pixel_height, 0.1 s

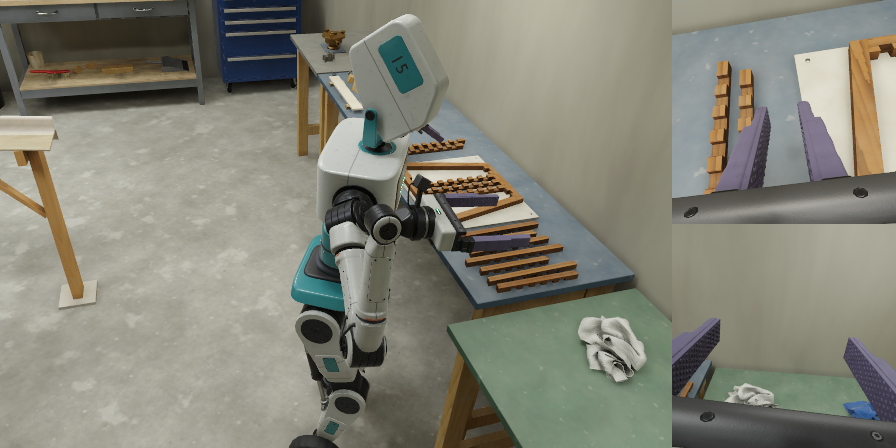R 365 637 919, 98 7 20, 20 1 -98, 128. L 455 1036 2071, 76 61 22, 28 0 -96, 29. Base. Camera 1130, 2 58 81, 100 -4 0

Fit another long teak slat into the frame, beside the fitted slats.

R505219493 L430133086501499497500 B500500500
